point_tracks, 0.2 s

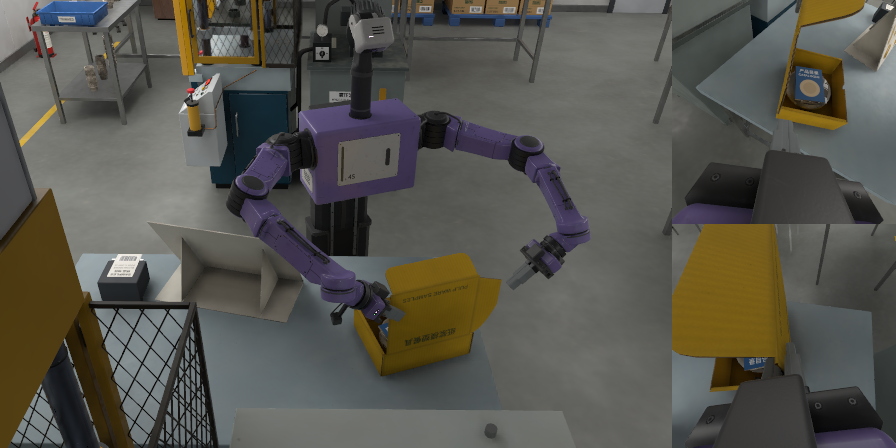R 151 221 1472, 70 39 60, 38 51 -77, 8. L 468 157 1573, -72 68 13, -37 -53 76, 0. Base. Camera 2047, 1 -83 -56
0: (363.1, 296.8, 1.400)
1: (393.1, 308.5, 1.483)
2: (398.3, 315.6, 1.461)
10: (546.4, 251.8, 1.558)
11: (509.4, 280.0, 1.580)
12: (513.9, 284.6, 1.565)
base: (0.000, 0.000, 0.000)

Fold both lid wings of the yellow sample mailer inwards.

0: (363.0, 296.8, 1.400)
1: (393.3, 308.9, 1.482)
2: (398.1, 315.5, 1.462)
10: (545.5, 255.8, 1.544)
11: (507.5, 283.3, 1.569)
12: (511.8, 288.1, 1.554)
